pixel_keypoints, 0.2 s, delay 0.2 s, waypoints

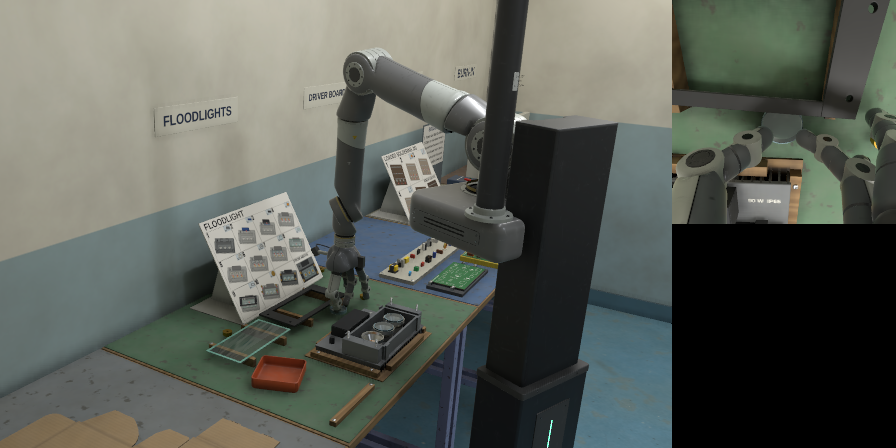R 17 223 1903, -4 95 31, 51 -24 83, 25, tips 0 -24 176, 30 96 176, 0 24 178, -30 95 176. Base. Camera 830, 4 -95 -31

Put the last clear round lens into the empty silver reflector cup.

R512555501507616503513611497t500511496i500500500m500480493r500500501 B499500500
